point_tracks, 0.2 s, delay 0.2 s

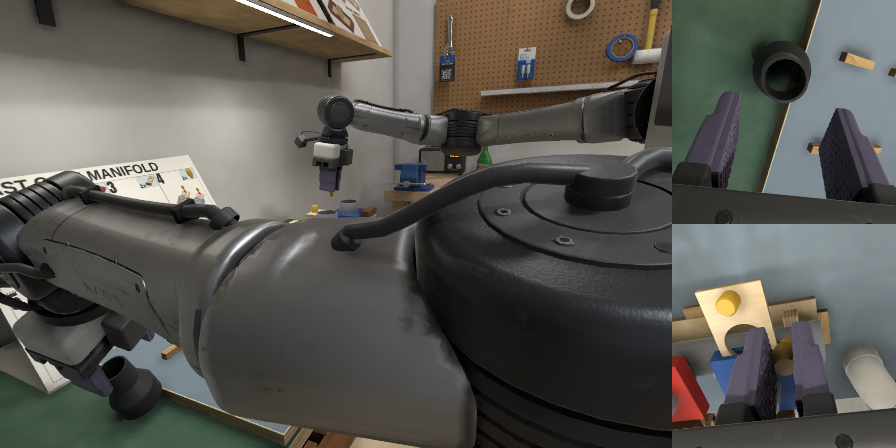R -16 -94 912, -8 94 32, 43 -26 86, 14. L -231 135 390, -12 74 66, 29 -61 74, 54. Base. Camera 1205, -4 -96 -27
0: (332.5, 134.4, 0.874)
1: (325.4, 185.6, 0.897)
2: (331.7, 183.3, 0.927)
10: (74.9, 278.3, 0.310)
11: (137.6, 323.2, 0.417)
12: (85.9, 384.9, 0.362)
base: (0.000, 0.000, 0.000)

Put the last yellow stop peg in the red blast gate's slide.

0: (303.6, 132.8, 0.799)
1: (298.2, 188.1, 0.829)
2: (302.8, 186.6, 0.847)
10: (74.8, 278.3, 0.310)
11: (137.6, 323.2, 0.417)
12: (85.9, 385.1, 0.362)
